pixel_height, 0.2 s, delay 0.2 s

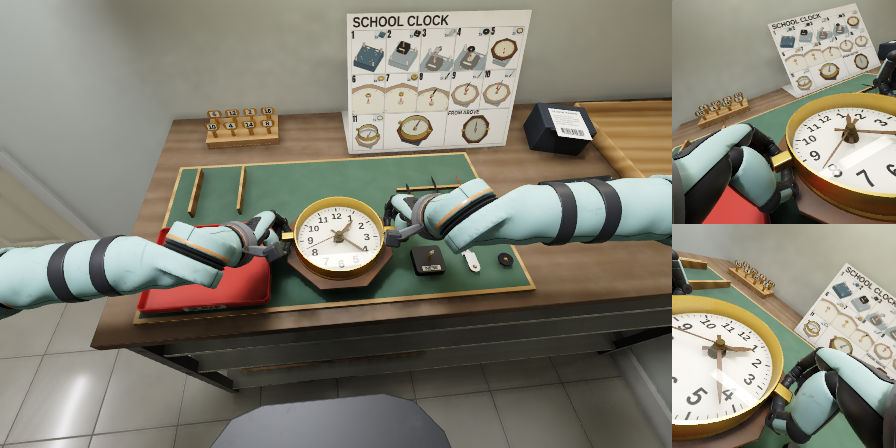R 100 444 301, -21 98 -2, -10 -1 100, 4, tips 15 26 90, 15 48 92, 5 37 54. L -76 457 284, 50 87 6, 10 1 -99, 0, tips 15 -34 90, 16 -42 91, 5 -37 58. Base. Head -5 46. Camera 519, 1 81 58, 100 -1 0

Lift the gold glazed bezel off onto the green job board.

R387231076500500500496t500507497i501494497m500501498 L290242062507500501500t501495497i501504498m500500497 B500500500
